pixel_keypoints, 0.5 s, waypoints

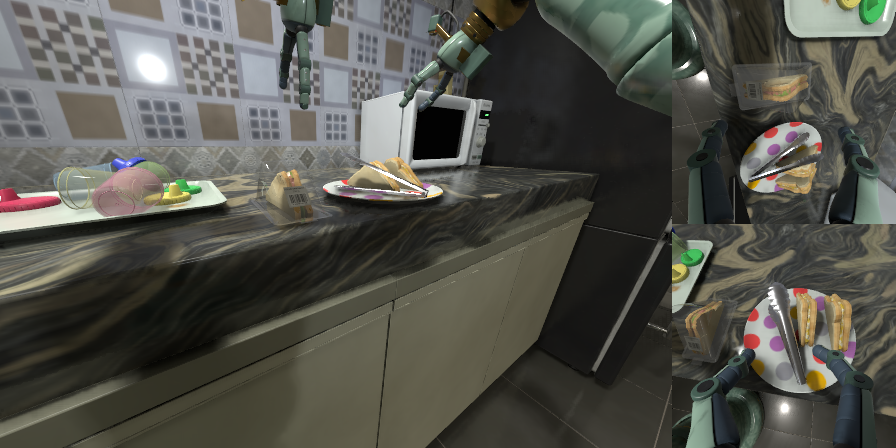R 127 -194 360, -47 49 73, 74 -23 63, 45, tips 0 -28 97, 0 28 97. L -55 -169 283, -19 77 61, -40 -63 67, 83, tips 0 49 96, 0 -50 96. Camera 102, 0 -94 -33

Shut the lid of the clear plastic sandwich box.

done
